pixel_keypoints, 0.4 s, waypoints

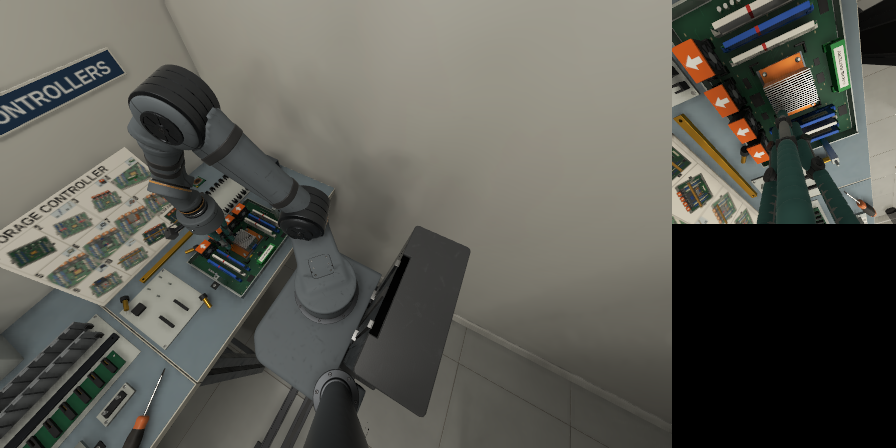R -370 60 760, 0 51 86, 99 13 -8, 20. Base. Camera 752, 0 -51 -86

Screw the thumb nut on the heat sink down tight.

R374498499389519505392530492 B500500500
